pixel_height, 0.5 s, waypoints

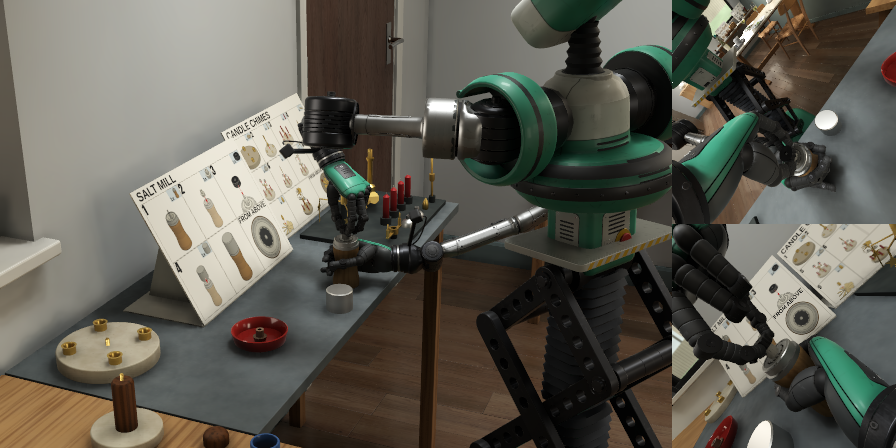R -16 834 1894, -81 10 -58, -59 -5 81, 0, tips 15 36 121, 20 58 123, 5 40 115, -12 50 119, -28 95 107. L 17 760 1915, 1 100 0, -69 1 73, 21, tips 15 -29 124, 24 -64 126, 7 -65 125, -10 -42 56, -22 -42 51. Base. Camera 899, 0 37 93, 100 0 0

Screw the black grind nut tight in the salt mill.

R329262065500500500500t501528488i500486495m500499500r500499500l500501499 L345226139500386501513t500507500i500492500m500495500r500502504l500502503 B500500500
